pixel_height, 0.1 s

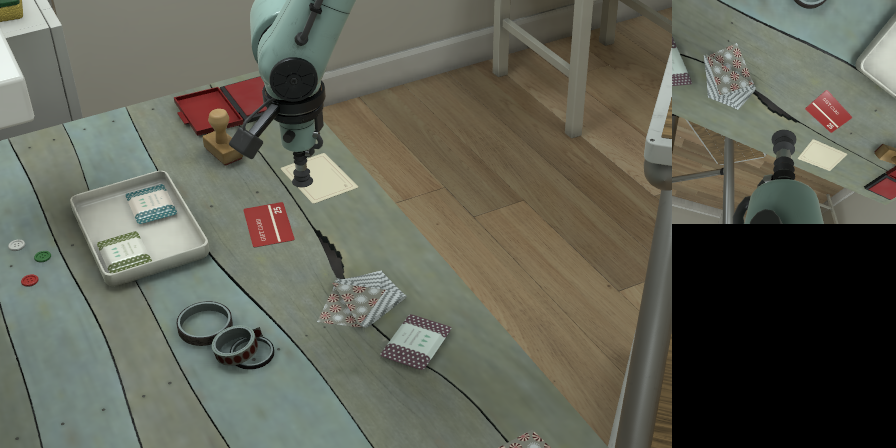R -84 753 1079, 0 100 0, -94 0 35, 40. Camera 872, -4 60 80, 100 6 0

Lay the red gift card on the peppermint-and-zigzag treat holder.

R284182093500500500500
